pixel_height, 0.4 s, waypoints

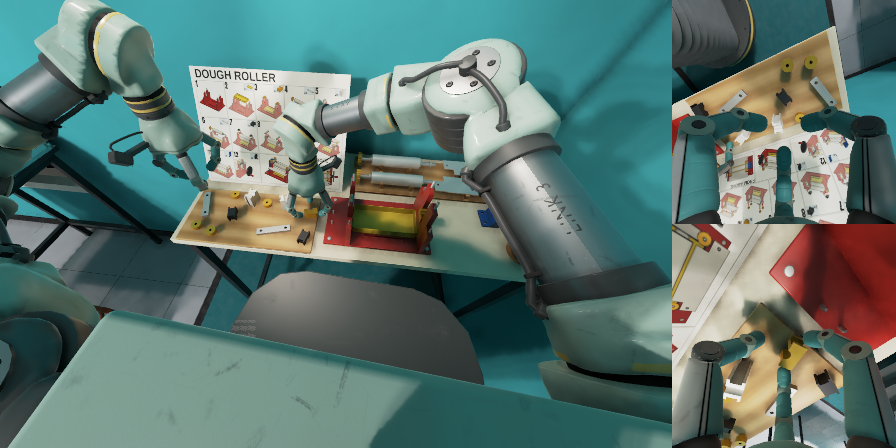R -70 484 385, 0 100 0, 11 0 -99, 50, tips 0 -33 147, 29 17 147, -29 16 146. L -292 347 359, 0 100 0, -100 0 0, 41, tips 0 28 133, 24 -14 133, -25 -14 133. Base. Camera 512, 0 83 56, 100 0 0

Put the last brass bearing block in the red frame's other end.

R309208024500500500495t500504500i497498500m503498500 L201177165t500500500i500500500m500500500 B500500500
